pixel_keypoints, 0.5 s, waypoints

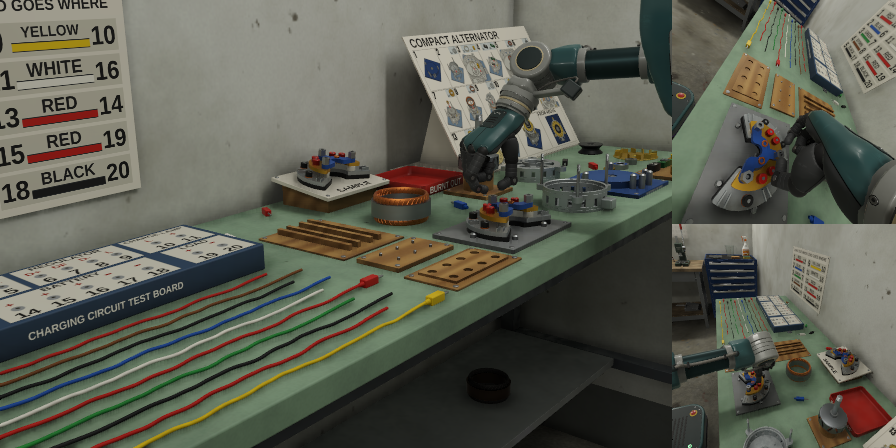R 257 -50 1326, 4 96 26, -86 17 -48, 12, tips 17 28 107, 17 66 108, 7 44 74, -10 40 66, -21 39 59. Base. Camera 368, -4 -96 -27

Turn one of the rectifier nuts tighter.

R653358504662462505644468503t500500500i500500500m500500500r500500500l500500500 B500500500
